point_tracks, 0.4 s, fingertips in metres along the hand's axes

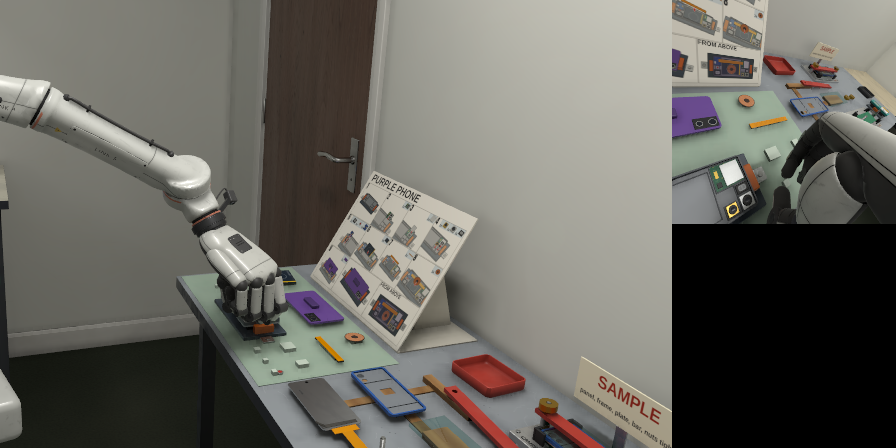R -161 187 1355, -5 94 35, 87 21 -44, 4, tips 24 48 155, 25 85 157, 9 62 106, -14 57 94, -30 55 85. Base. Camera 1395, 8 -96 -28
0: (251.0, 263.7, 1.313)
1: (245.3, 319.9, 1.360)
2: (255.5, 323.3, 1.349)
3 thumb: (0.024, 0.048, 0.155)
4 index: (0.025, 0.085, 0.157)
5 middle: (0.009, 0.062, 0.106)
6 ring: (-0.014, 0.057, 0.094)
7 little: (-0.030, 0.055, 0.085)
base: (0.000, 0.000, 0.000)

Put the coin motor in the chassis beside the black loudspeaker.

0: (262.3, 285.6, 1.248)
1: (258.9, 344.4, 1.294)
2: (265.2, 349.9, 1.275)
3 thumb: (0.024, 0.047, 0.154)
4 index: (0.025, 0.085, 0.156)
